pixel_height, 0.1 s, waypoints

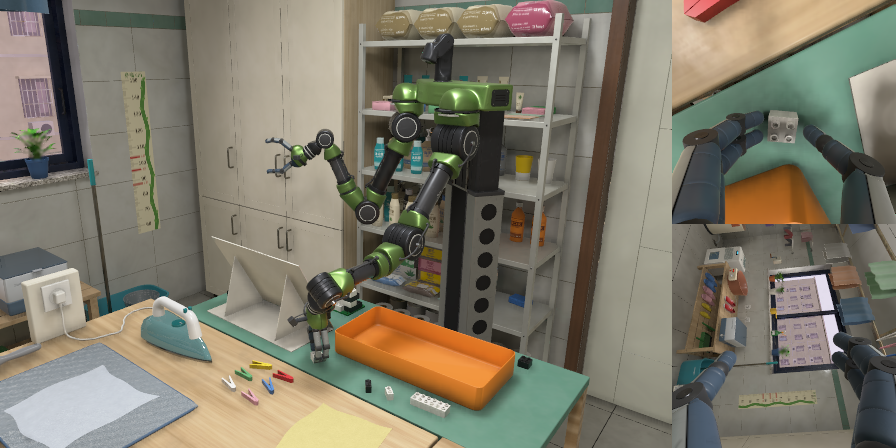R -268 375 2187, -100 0 0, 0 -100 0, 106, tips 0 -63 146, 12 61 147, -12 61 147. L -58 814 1408, 0 100 0, -35 0 94, 43, tips 0 30 145, 12 -30 147, -12 -30 147. Base. Camera 840, 0 29 96, 100 0 0

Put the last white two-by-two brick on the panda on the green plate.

R269155465499500499499t500500500i500500500m500500500 L316351025499500501479t500489500i500512500m500512500 B500500500
